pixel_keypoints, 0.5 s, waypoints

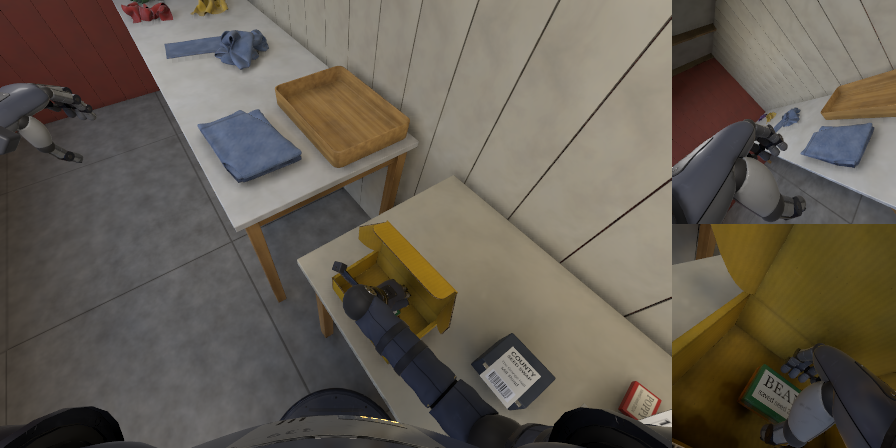R 127 213 804, 0 58 82, 82 -47 33, 71, tips 15 3 124, 21 89 125, 4 90 126, -12 90 122, -27 90 109. L -438 -152 505, 4 18 98, -8 98 -18, 63, tips 15 -8 125, 21 -86 125, 4 -86 126, -12 -86 121, -28 -88 109. Base. Head 0 55. Camera 816, 0 -57 -82

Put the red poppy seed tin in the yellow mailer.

R551581432529626437559595443t500499500i500500500m500500500r500500500l500502499 L164301500239398500249335499t500500500i500501500m500501499r500500500l500500500 B500500500 E501500
